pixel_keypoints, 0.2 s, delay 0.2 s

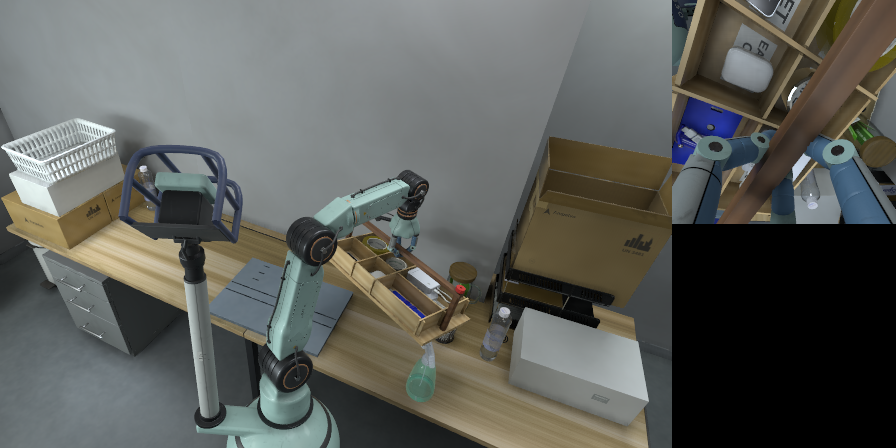R 206 91 1373, -4 80 60, 79 -34 50, 0, tips 0 -11 144, 5 1 144, -4 1 145. Base. Camera 1329, 4 -80 -60

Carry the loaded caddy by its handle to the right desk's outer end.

R568493497556544489569533504t500526481i466483466m535481463 B467430500
